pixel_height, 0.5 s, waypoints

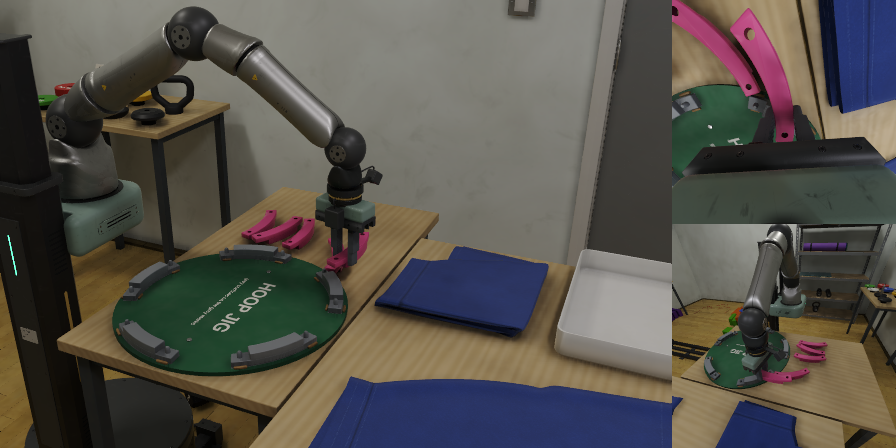R 17 619 1236, 0 100 1, 80 0 -60, 25. Camera 685, 0 41 91, 100 0 0

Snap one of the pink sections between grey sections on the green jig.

R320296064500498500476
